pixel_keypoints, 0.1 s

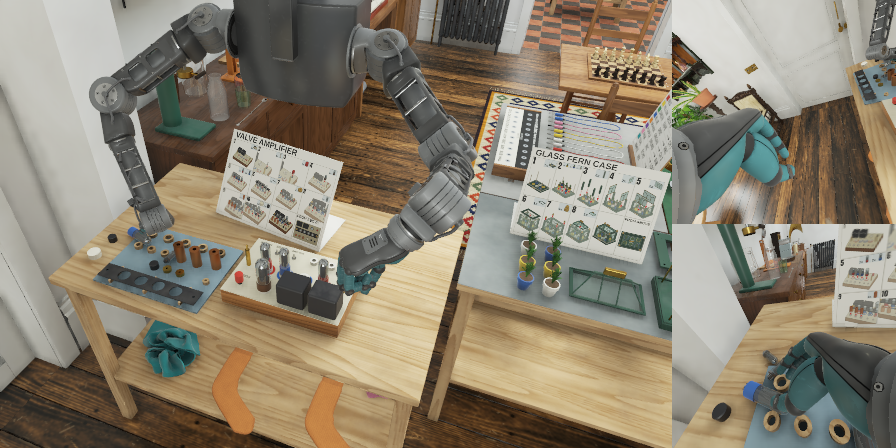R -601 11 1609, -67 42 61, 42 -45 78, 33, tips 15 23 125, 24 71 126, 6 72 126, -10 40 66. L 37 114 884, -8 77 63, 98 -5 19, 4, tips 15 -33 124, 16 -61 125, 7 -43 74, -10 -40 66. Base. Camera 1936, 3 -77 -63

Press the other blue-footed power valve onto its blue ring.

R325471495303506495318492499t500498500i499502499m500502500r500500500 L528518500528594500511596499t500500500i499501500m500500500r500500500 B500500500
